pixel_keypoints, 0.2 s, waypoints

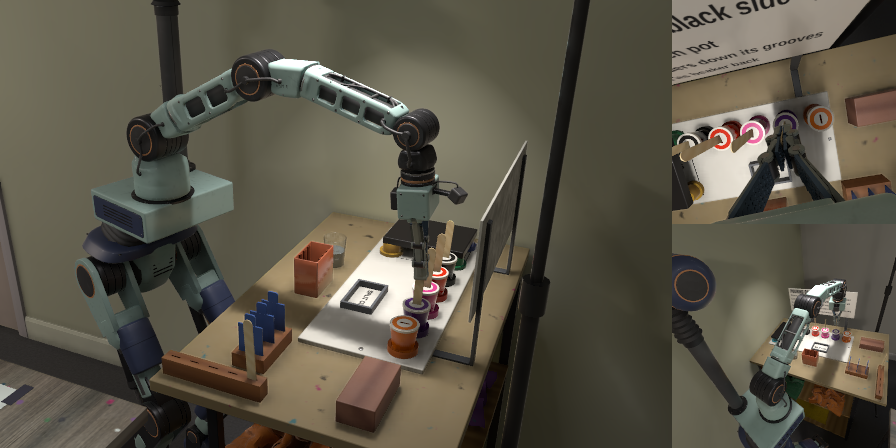R 166 89 1323, 8 92 38, -33 39 -86, 1. Base. Camera 775, 2 -91 -41

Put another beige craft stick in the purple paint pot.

R582485502584567500582572504 B500500500
